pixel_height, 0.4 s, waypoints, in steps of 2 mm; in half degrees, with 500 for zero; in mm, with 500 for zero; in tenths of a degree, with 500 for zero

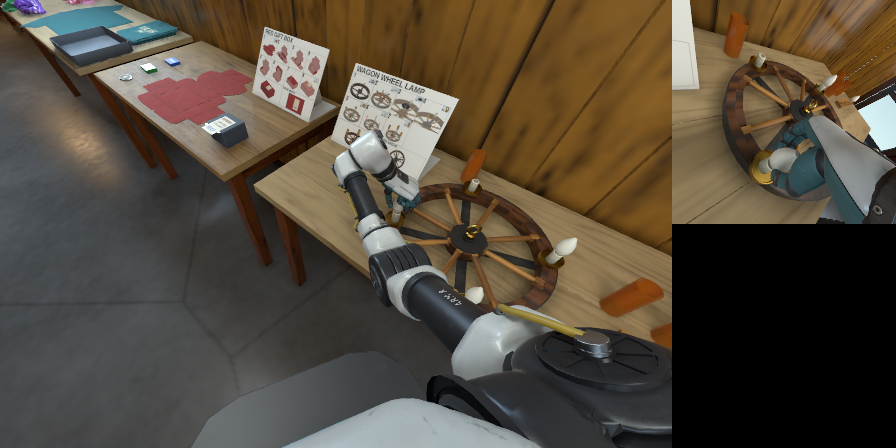R 184 591 540, 0 100 1, 99 0 -11, 27, tips 15 25 124, 24 67 125, 6 67 125, -10 42 56, -22 42 51. Base. Camera 1503, 0 78 62, 100 0 0

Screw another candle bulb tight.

R398204456500523500485t502512497i499493498m500493498r500500500l501499501 B500500500
